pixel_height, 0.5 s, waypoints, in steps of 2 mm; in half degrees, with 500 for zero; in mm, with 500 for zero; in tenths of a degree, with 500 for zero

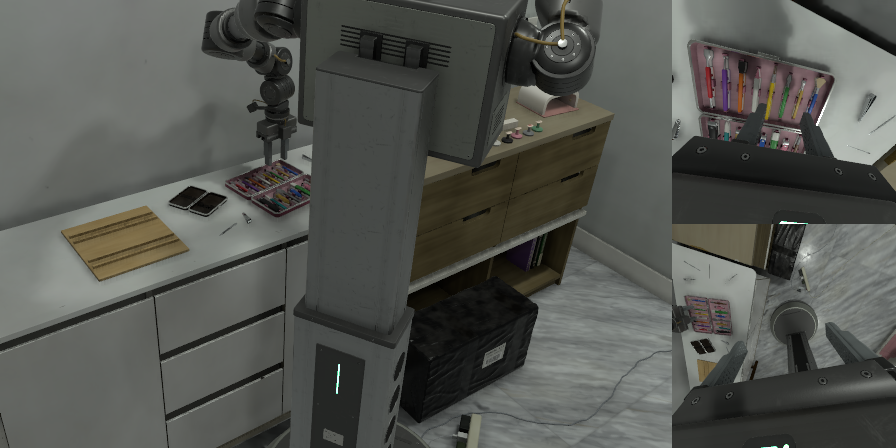R 313 555 1660, 0 100 0, 91 0 -41, 110. L -112 991 1871, 0 100 0, 71 0 71, 48. Base. Camera 1828, 3 54 84, 100 -6 0

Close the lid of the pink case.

R456042636 L275153425499500500502 B500500500
